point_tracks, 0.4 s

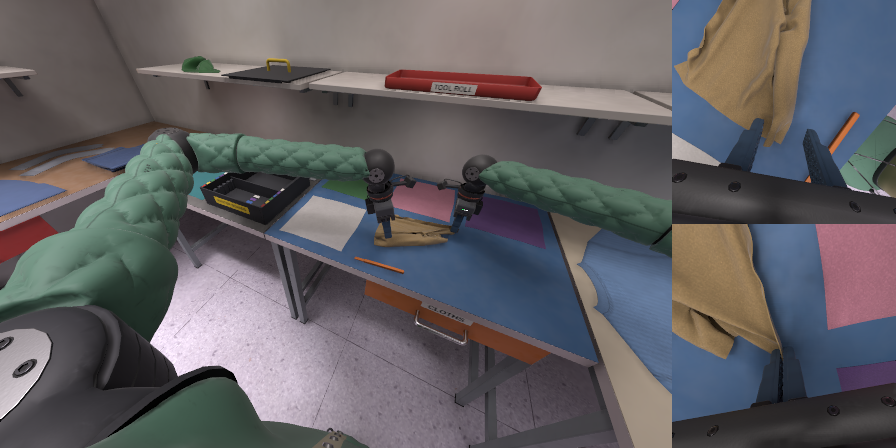R 404 14 763, -2 79 61, 47 -53 71, 2. L 154 12 685, 26 73 63, 0 65 -76, 47. Base. Camera 1294, 0 -76 -66
0: (467.0, 196.6, 0.690)
1: (453.3, 228.8, 0.755)
2: (453.9, 225.3, 0.771)
10: (380.2, 195.3, 0.610)
11: (387.3, 234.6, 0.660)
12: (383.7, 220.0, 0.711)
base: (0.000, 0.000, 0.000)

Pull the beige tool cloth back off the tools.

0: (467.2, 196.5, 0.689)
1: (453.4, 228.6, 0.755)
2: (454.0, 225.4, 0.769)
10: (403.8, 193.0, 0.619)
11: (409.8, 234.2, 0.662)
12: (403.2, 215.7, 0.727)
